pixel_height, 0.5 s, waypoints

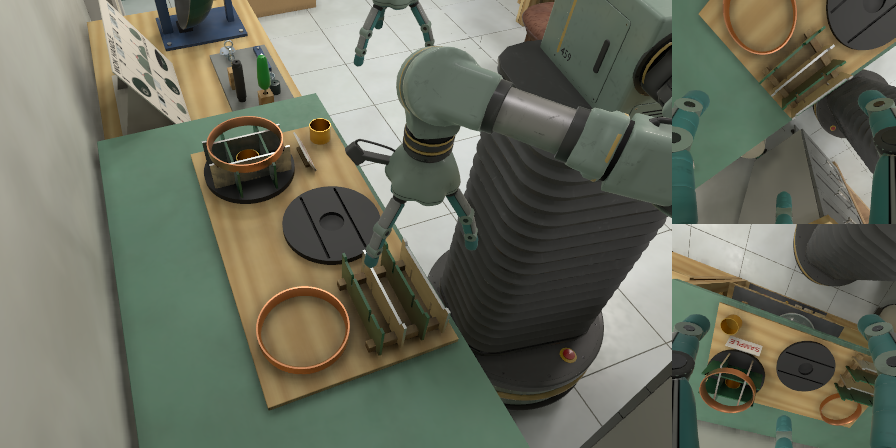R 108 552 944, 0 100 0, 21 0 -98, 142, tips 0 -82 147, 71 41 147, -71 41 147. L 113 569 485, 0 100 0, -21 0 98, 142, tips 0 82 147, 71 -41 147, -71 -41 147. Base. Camera 873, 0 76 65, 100 -1 0

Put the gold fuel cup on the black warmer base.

R389042322500500500500 L414226305500500500500 B552501484
